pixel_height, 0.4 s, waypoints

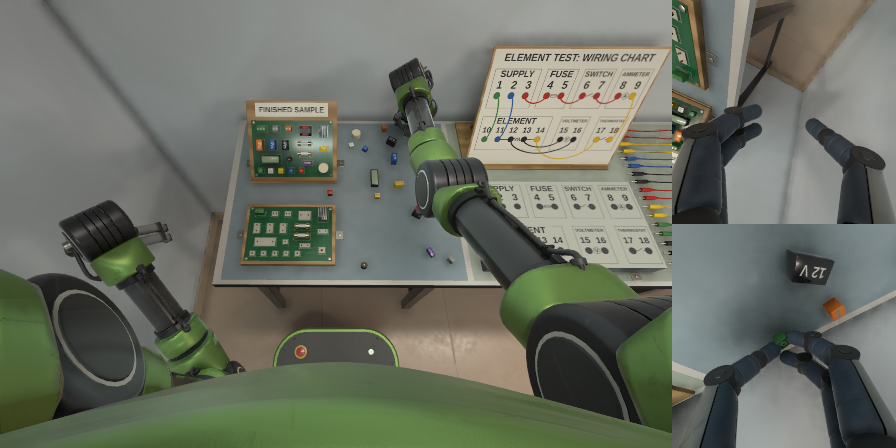R 221 751 691, -8 91 40, -92 -22 32, 2, tips 0 -12 144, 12 11 146, -12 2 144. L -419 651 259, 3 91 42, -93 18 -33, 48, tips 0 33 145, 12 -32 147, -12 -32 147. Base. Head 0 65. Camera 741, 0 91 42, 100 0 0

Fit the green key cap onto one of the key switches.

R391125039494481502498t500507498i500488496m500497499 L148240090t500500500i500500500m500500500 B500500500
